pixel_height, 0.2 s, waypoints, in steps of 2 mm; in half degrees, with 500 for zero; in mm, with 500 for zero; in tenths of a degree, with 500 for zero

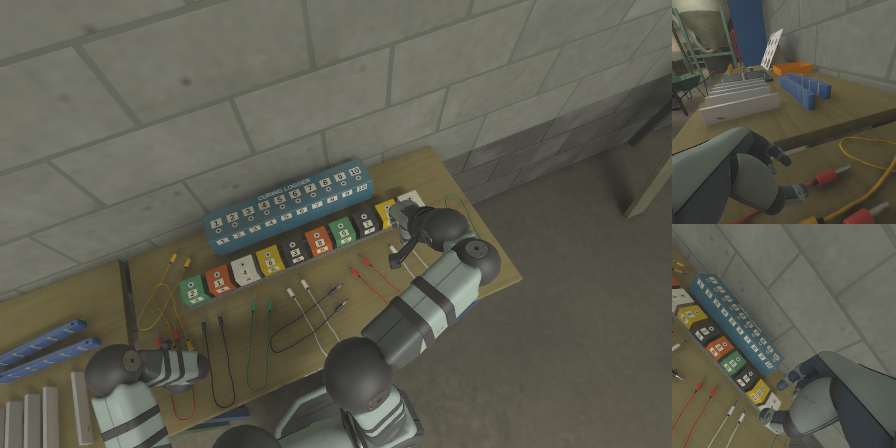R 91 681 330, 0 100 0, -38 0 92, 15, tips 13 20 104, 12 59 106, 5 36 62, -8 34 55. L -595 1065 132, -30 74 60, 89 -1 45, 15, tips 13 -20 104, 13 -59 105, 5 -36 62, -9 -33 55. Base. Camera 1915, -6 89 46, 100 6 0

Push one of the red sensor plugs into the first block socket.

R398231617500500500499t499500501i500500500m500500500r500500500 L155350422500501500501t500500500i500500500m500500501r500500500
